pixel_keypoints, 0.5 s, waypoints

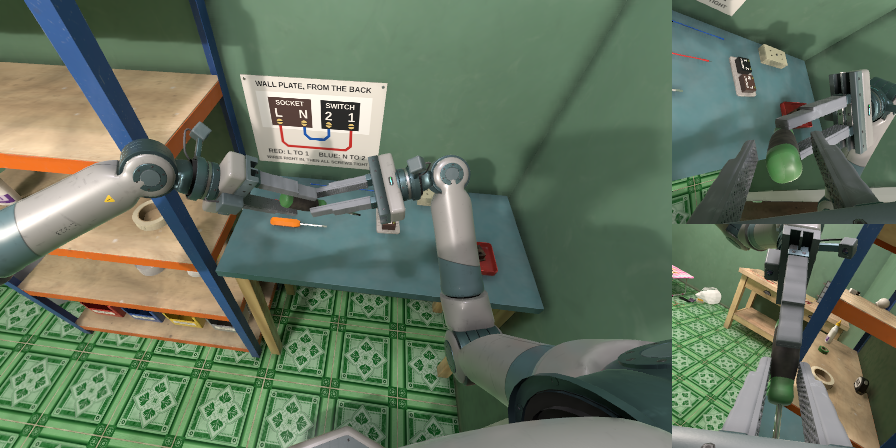R -40 -43 618, -98 19 11, -13 -91 39, 29. L -70 -44 604, 78 14 61, 61 -38 -69, 60. Base. Head -17 49. Camera 723, 0 -65 -76

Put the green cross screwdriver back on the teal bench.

R527460525472486549471473532 L361432411 B500500500
